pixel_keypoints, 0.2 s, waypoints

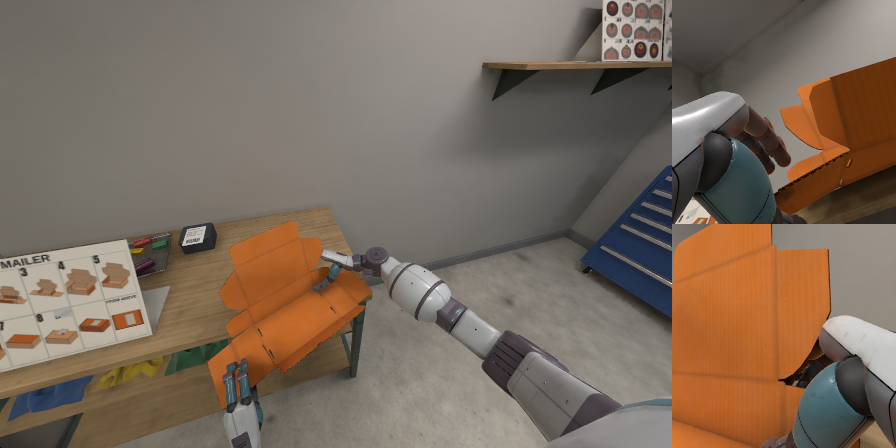R -95 195 824, -74 67 8, -65 -74 18, 56, tips 21 18 153, 30 94 155, 6 95 154. L -243 407 610, -33 -38 87, 19 87 45, 58, tips 21 -16 154, 30 -94 155, 6 -97 155. Base. Head -15 37. Camera 1532, 0 -80 -60

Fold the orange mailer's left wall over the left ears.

R497548501481594502466566503t490489499i500500500m500500500 L409800501415734498405713504t500496500i500506500m500505500 B500500500
